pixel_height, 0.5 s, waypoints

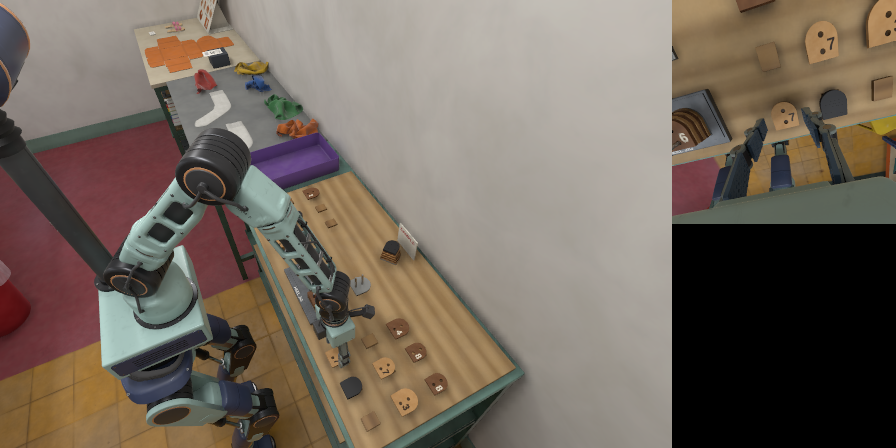R -29 930 417, 0 100 0, 45 0 -90, 63. Base. Camera 995, -2 73 68, 100 3 0

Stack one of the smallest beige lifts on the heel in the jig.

R336352042500501500500 B500500500
